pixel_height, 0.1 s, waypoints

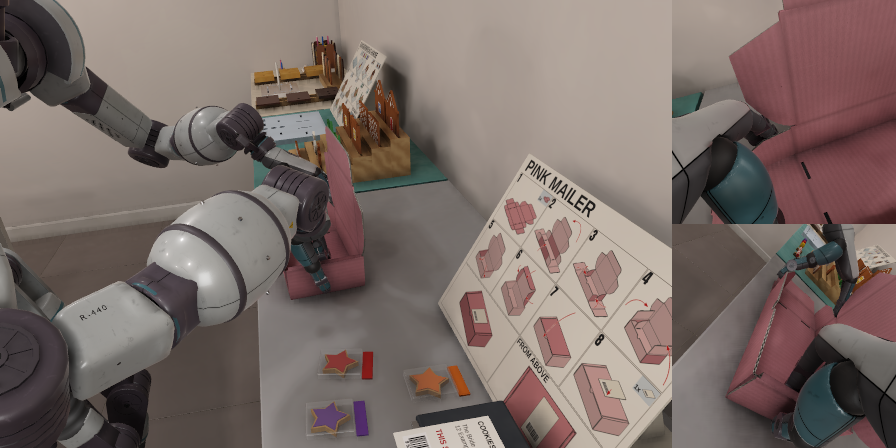R -72 540 852, 21 98 1, -6 0 100, 0, tips 20 42 153, 25 70 152, 9 56 73. L -114 529 1113, 7 94 -34, -98 0 -20, 119, tips 21 24 145, 30 -134 151, 6 -134 152. Base. Camera 571, -4 45 89, 100 9 0

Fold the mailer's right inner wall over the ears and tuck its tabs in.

R321274039509500501506t501495499i499506500m500499502 L307215042500487500500t501499500i499501501m500500500 B500500500
